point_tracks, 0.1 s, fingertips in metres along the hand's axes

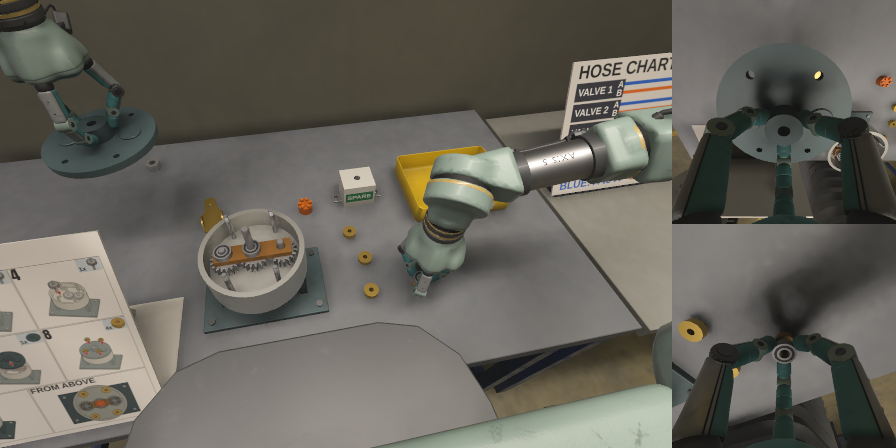R 156 98 600, 0 61 79, 65 60 -46, 23, tips 0 -19 146, 17 10 147, -17 10 147. L -373 -148 505, 0 61 79, 76 -52 40, 33, tips 0 25 145, 22 -12 146, -20 -12 146. Camera 570, 0 -61 -79
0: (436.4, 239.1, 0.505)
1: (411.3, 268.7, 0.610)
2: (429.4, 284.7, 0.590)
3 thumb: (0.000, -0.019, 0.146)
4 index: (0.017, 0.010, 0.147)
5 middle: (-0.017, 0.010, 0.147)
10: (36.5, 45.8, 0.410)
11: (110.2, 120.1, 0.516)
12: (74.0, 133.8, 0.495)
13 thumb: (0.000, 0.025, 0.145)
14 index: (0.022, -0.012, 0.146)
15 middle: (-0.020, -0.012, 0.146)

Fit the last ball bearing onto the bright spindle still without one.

0: (442.4, 222.9, 0.473)
1: (418.1, 259.8, 0.575)
2: (430.8, 270.7, 0.562)
3 thumb: (0.000, -0.012, 0.143)
4 index: (0.008, 0.004, 0.142)
5 middle: (-0.008, 0.004, 0.143)
10: (35.1, 43.9, 0.408)
11: (104.6, 120.6, 0.511)
12: (78.2, 130.6, 0.496)
13 thumb: (0.002, -0.003, 0.130)
14 index: (-0.013, 0.011, 0.118)
15 middle: (0.009, 0.004, 0.126)
